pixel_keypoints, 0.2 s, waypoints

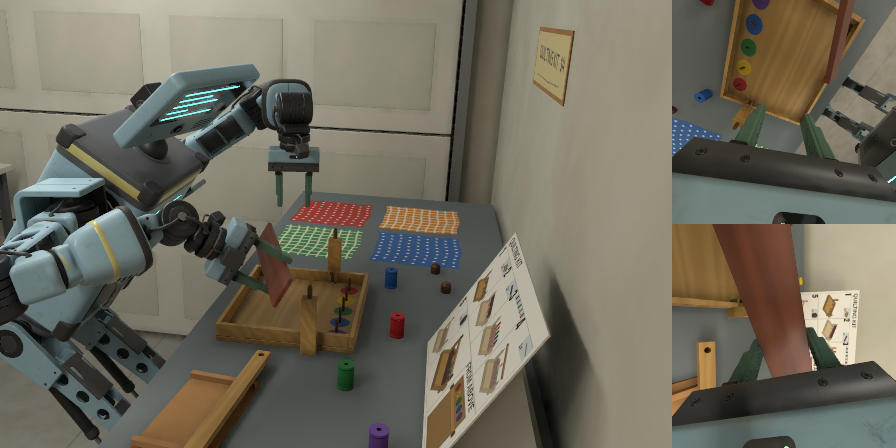R -113 93 1185, 82 45 35, 53 -83 -17, 59. L -95 -52 1418, -3 95 32, -100 -2 -4, 50. Base. Camera 662, 3 -95 -32

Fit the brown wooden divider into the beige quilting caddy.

R390530525441583526455539527 L460385490445465488473464494
